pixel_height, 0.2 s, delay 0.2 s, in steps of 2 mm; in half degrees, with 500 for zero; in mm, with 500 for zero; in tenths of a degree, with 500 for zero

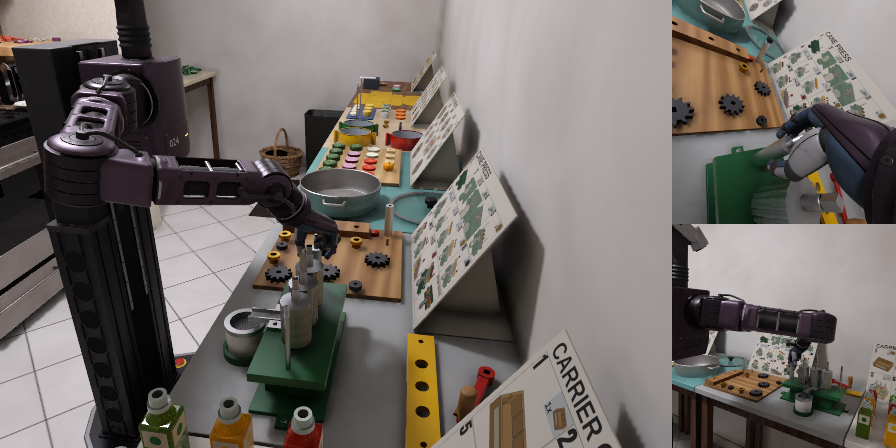R -29 439 779, 2 100 3, 81 -3 59, 31, tips 13 18 104, 20 61 105, 5 61 105, -9 34 54, -18 34 48. Base. Camera 1408, 1 43 90, 100 -2 0

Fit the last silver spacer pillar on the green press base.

R312235503500500500506t500497500i500503500m500503500r500500502l501499502 B500500500
